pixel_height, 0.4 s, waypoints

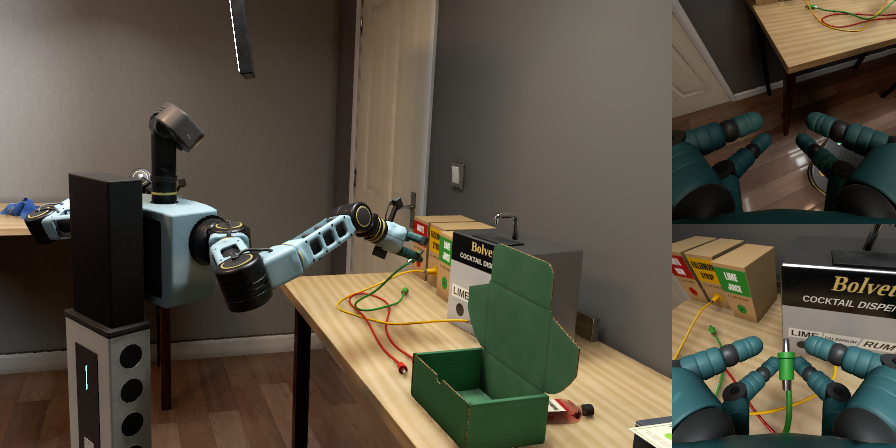R 203 340 1518, 72 41 56, 61 0 -79, 32, tips 19 -24 109, 19 24 109, -19 16 132, -19 -11 132. L -421 392 2013, 82 57 -7, -8 0 -100, 34, tips 19 25 110, 19 -25 109, -19 -21 131, -19 21 131. Base. Camera 546, 1 18 98, 100 -4 0

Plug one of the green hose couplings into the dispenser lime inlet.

R425257201498512502500t500500500i500501500m500486494r500514494 L196223154500500500499t500500500i500500500m500499500r500501499 B500500500
